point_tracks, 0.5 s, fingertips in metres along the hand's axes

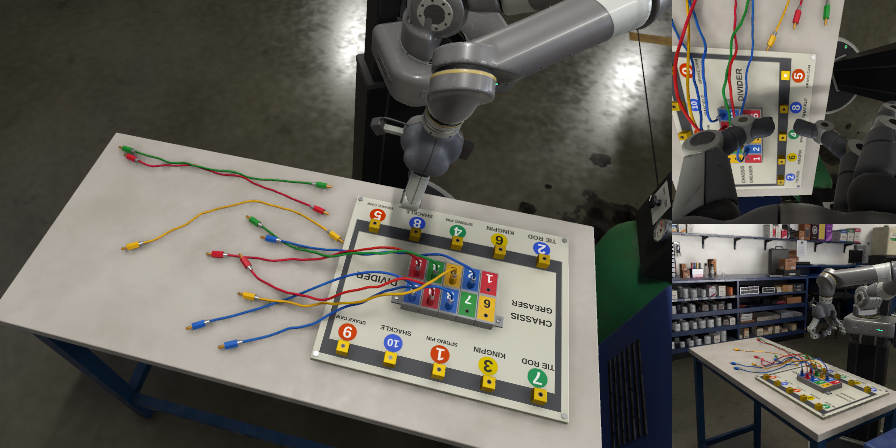R 137 -69 931, -13 48 86, 26 -83 50, 22, tips 0 -24 158, 30 123 159, 0 22 160, -30 124 157. Base. Camera 919, 0 -56 -83
0: (428.5, 145.3, 0.827)
1: (407.3, 194.6, 0.920)
2: (411.5, 176.5, 0.942)
3 thumb: (0.000, -0.024, 0.158)
4 index: (0.030, 0.123, 0.159)
5 middle: (0.000, 0.022, 0.160)
6 ring: (-0.030, 0.124, 0.157)
base: (0.000, 0.000, 0.000)

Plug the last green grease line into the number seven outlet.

0: (352.6, 109.4, 0.891)
1: (348.8, 161.0, 0.983)
2: (354.3, 144.9, 1.004)
3 thumb: (0.000, -0.024, 0.157)
4 index: (0.030, 0.125, 0.156)
